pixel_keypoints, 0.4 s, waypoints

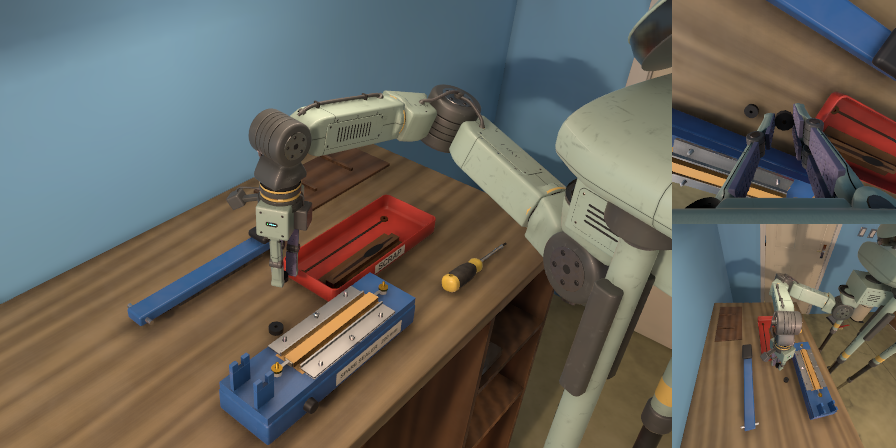R -90 77 1126, -4 82 57, 26 -55 80, 22. Base. Camera 793, 4 -82 -57

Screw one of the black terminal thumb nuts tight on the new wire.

R444444454444545464446533450 B500500500
